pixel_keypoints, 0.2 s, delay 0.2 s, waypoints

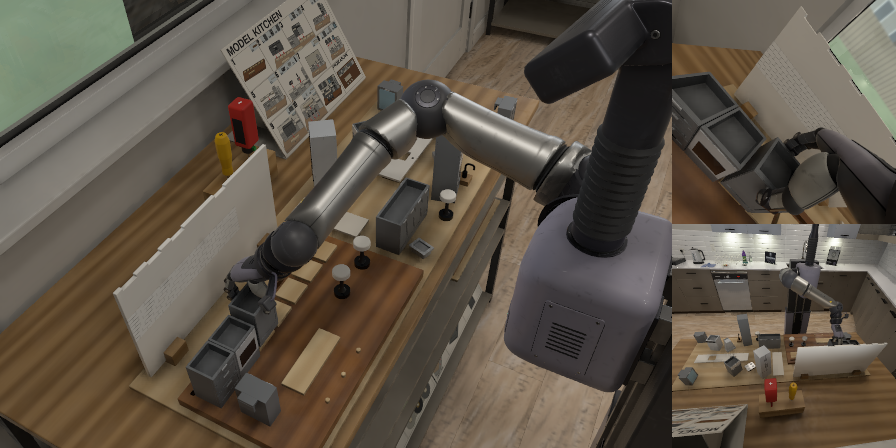R -145 136 1120, 5 73 68, -88 -30 38, 49, tips 12 10 105, 19 72 106, 5 72 105, -8 36 47. Base. Camera 993, -4 -72 -69

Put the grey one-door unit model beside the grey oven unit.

R405553502428632504402615500t501513499i499493500m500492499r500499501 B500500500
